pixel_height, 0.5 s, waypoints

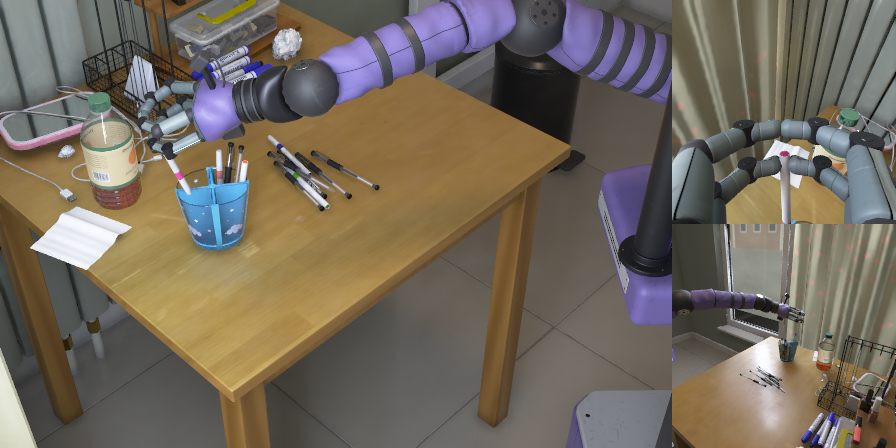R -287 808 1163, -95 29 11, 9 -9 99, 0, tips 18 -8 130, 18 5 130, -18 11 131, -18 -10 131. Camera 1049, -1 65 76, 100 2 0

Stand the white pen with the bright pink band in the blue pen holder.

R155153182500500496500t500502500i500498499m500497499r500503498
